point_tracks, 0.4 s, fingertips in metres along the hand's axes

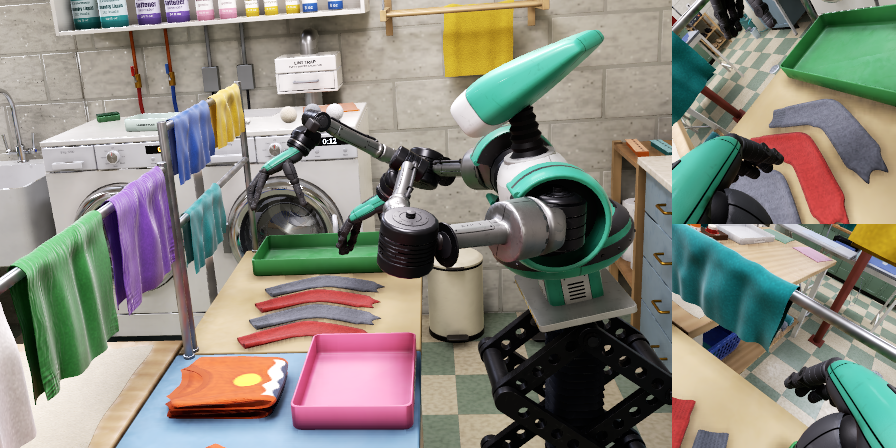R -137 -49 1854, 7 100 -2, -99 7 -11, 96, tips 15 -12 123, 21 106 124, 4 106 125, -13 107 122, -28 104 102. L 79 54 1680, 8 96 28, 87 7 -49, 96, tips 15 12 123, 21 -106 124, 4 -106 125, -13 -107 122, -28 -104 102. Base. Camera 675, -8 -95 -29
0: (274.1, 151.9, 1.857)
1: (301.8, 200.7, 1.861)
2: (253.0, 203.7, 1.847)
3 thumb: (0.015, -0.012, 0.123)
4 index: (0.021, 0.106, 0.124)
5 middle: (0.004, 0.106, 0.125)
6 ring: (-0.013, 0.107, 0.122)
7 little: (-0.028, 0.104, 0.102)
10: (367.8, 194.5, 1.646)
11: (396.0, 250.8, 1.652)
12: (348.0, 245.9, 1.709)
13 thumb: (0.015, 0.012, 0.123)
14 index: (0.021, -0.106, 0.124)
15 middle: (0.004, -0.106, 0.125)
16 ring: (-0.013, -0.107, 0.122)
17 little: (-0.028, -0.104, 0.102)
base: (0.000, 0.000, 0.000)

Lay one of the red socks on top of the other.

0: (263.4, 184.0, 1.738)
1: (294.0, 232.7, 1.777)
2: (244.3, 240.6, 1.742)
10: (367.8, 194.3, 1.646)
11: (396.0, 250.6, 1.651)
12: (348.0, 245.7, 1.709)
